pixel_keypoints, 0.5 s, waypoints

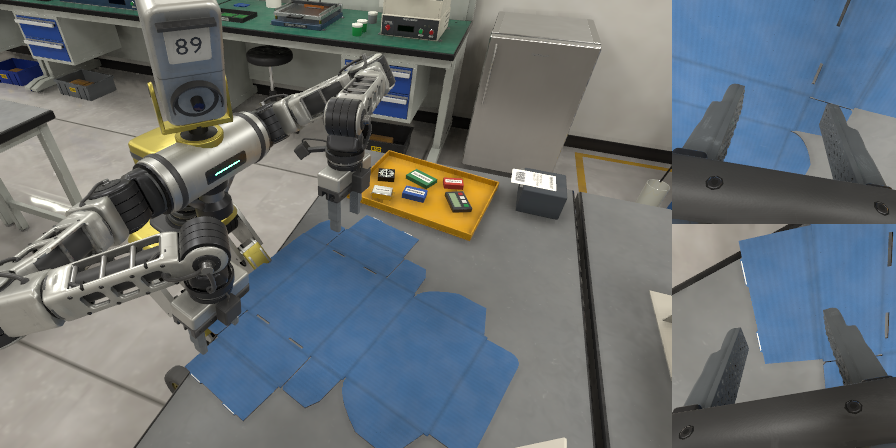R -197 178 689, -12 71 69, 56 -52 64, 59. L 19 -16 828, 2 79 62, 56 -52 64, 59. Base. Camera 702, 1 -77 -64

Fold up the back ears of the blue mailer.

R382636568383699588391687532 L542430722547492673543498722 B500500500
